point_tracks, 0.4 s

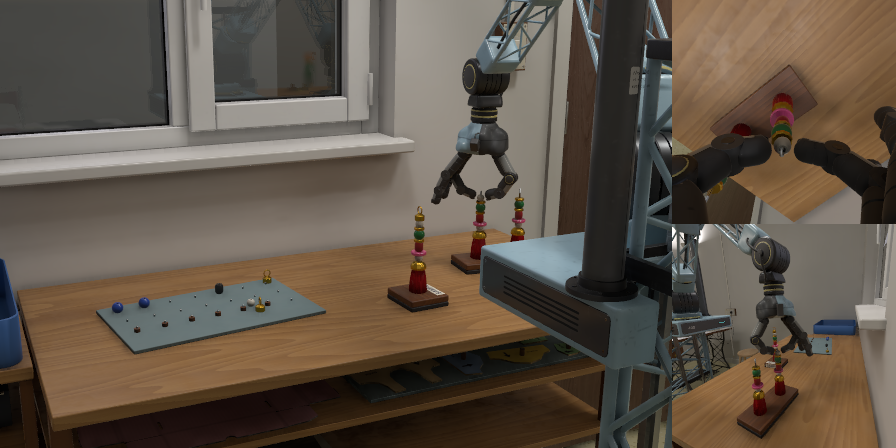R 332 -61 1990, 0 97 26, -92 -11 39, 19, tips 0 -23 158, 30 95 176, 0 19 160, -30 95 176. Base. Camera 629, 0 -97 -26
0: (481.5, 145.0, 1.959)
1: (487.5, 197.2, 1.983)
2: (470.7, 195.6, 1.998)
3: (0.000, -0.023, 0.158)
4: (0.030, 0.095, 0.176)
5: (0.000, 0.019, 0.160)
6: (-0.030, 0.095, 0.176)
base: (0.000, 0.000, 0.000)

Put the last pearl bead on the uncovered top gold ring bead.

0: (481.2, 132.2, 1.950)
1: (488.4, 185.0, 1.973)
2: (469.2, 183.3, 1.990)
3: (0.000, -0.027, 0.158)
4: (0.030, 0.123, 0.159)
5: (0.000, 0.024, 0.160)
6: (-0.030, 0.120, 0.161)
